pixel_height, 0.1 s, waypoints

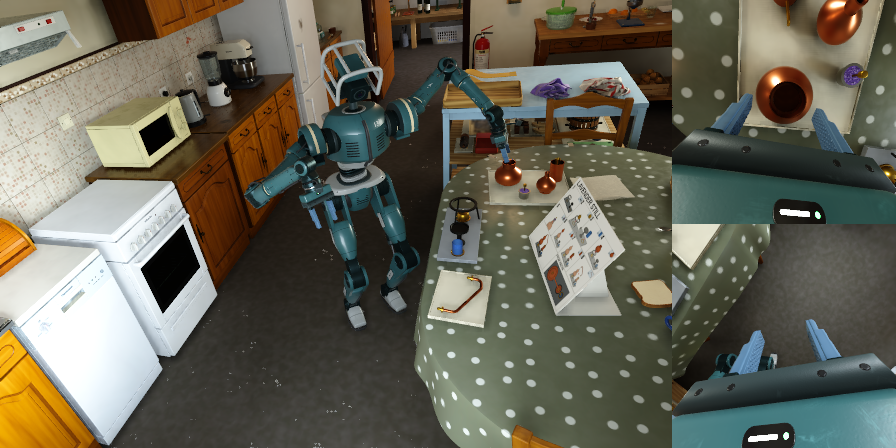R -159 877 1336, 22 93 -30, -81 0 -58, 60. L 651 1000 1891, 30 95 -11, -34 0 -94, 84. Base. Camera 1146, -8 56 83, 99 14 0

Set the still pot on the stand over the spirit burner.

R325220269500499500500 L506155141500500500500 B500500500
